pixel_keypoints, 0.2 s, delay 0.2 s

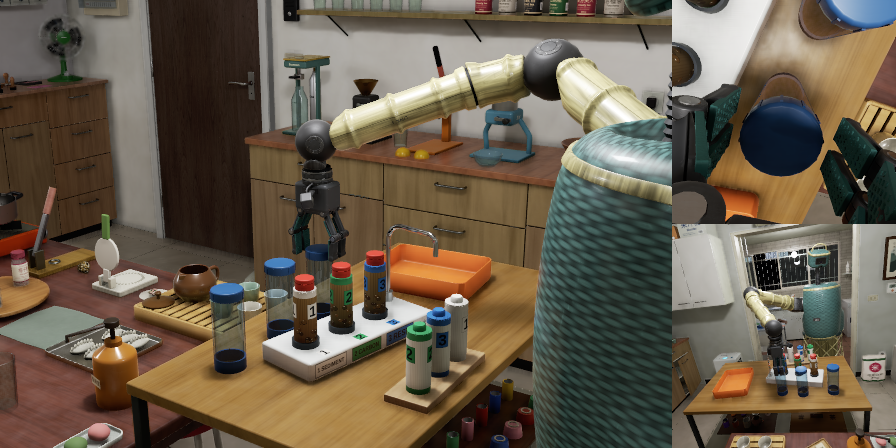R -36 53 1759, 1 96 29, -83 -15 53, 78. Base. Camera 1616, -1 -96 -29

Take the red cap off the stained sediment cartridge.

R479424470494514475465505468 B500500500
